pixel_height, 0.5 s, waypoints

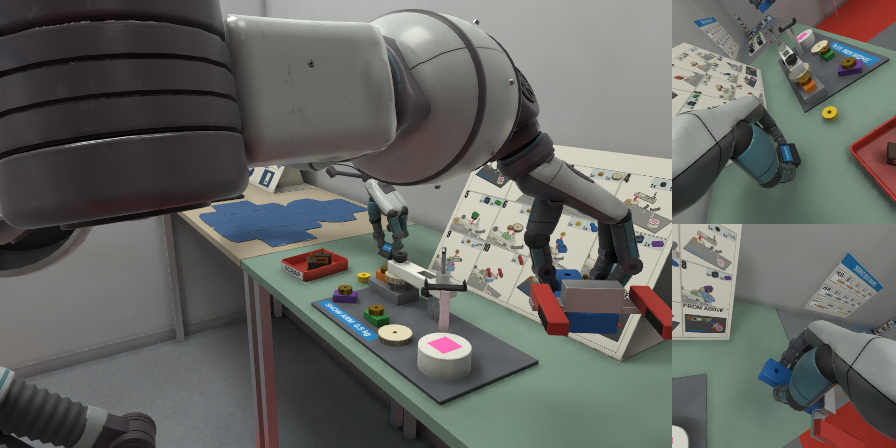R 291 262 608, 0 100 0, 99 0 -16, 29, tips 22 33 153, 31 82 154, 6 83 154. L 123 413 1213, 6 100 5, -56 0 83, 21, tips 22 -28 153, 23 -84 155, 9 -55 81. Base. Camera 458, -1 28 96, 100 2 0

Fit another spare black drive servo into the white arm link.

R571282197499500500485t504538486i499476492m501485494 L381245044536500444485t501494499i501506499m500500499 B500500500
